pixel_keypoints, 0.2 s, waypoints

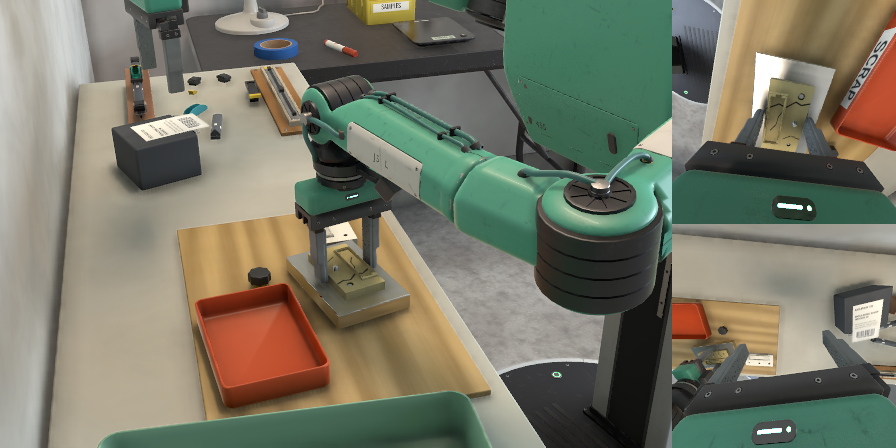R -239 -209 1160, 3 88 47, -47 -40 78, 110. L 12 51 1084, 4 88 47, -89 24 -38, 59. Camera 604, -3 -88 -47

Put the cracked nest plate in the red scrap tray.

R314143500341291500312253500 L506431500486567503530549497
